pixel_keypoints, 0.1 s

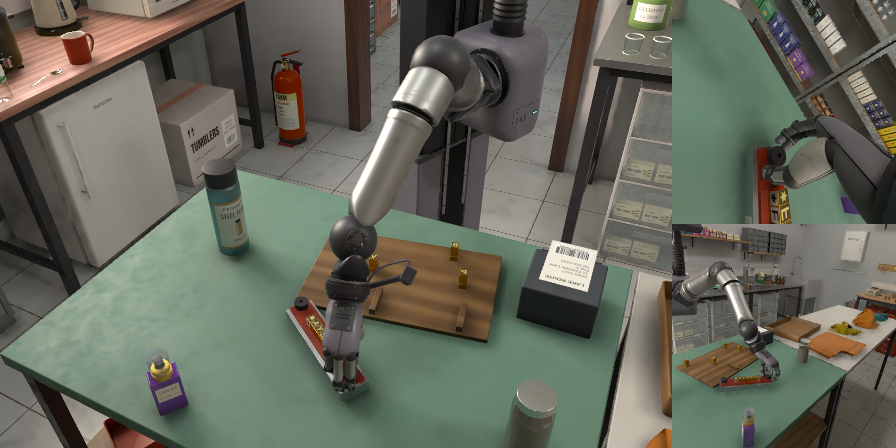R 21 221 891, 4 80 60, -25 59 -77, 31, tips 12 17 105, 20 61 105, 6 61 105, -9 34 55. Base. Camera 749, -5 -80 -59

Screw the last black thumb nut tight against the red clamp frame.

R510634500517697502509741498t500500500i500500500m500500500r500500499 B500500500
